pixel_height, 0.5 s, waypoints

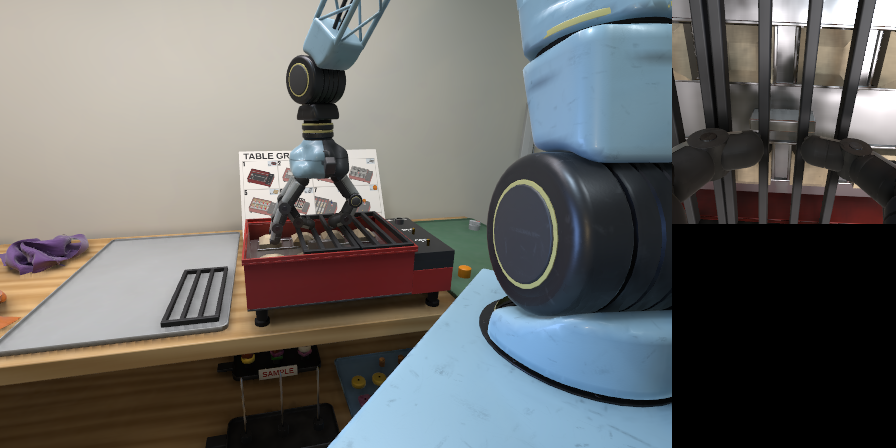R -29 220 691, 2 100 1, -98 2 -20, 26, tips 0 -27 158, 30 95 176, 0 22 160, -30 95 177. Base. Camera 372, 0 30 95, 100 0 0

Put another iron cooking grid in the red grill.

R321227148500500500513t500494500i500525485m500509500r500525485 B500500500
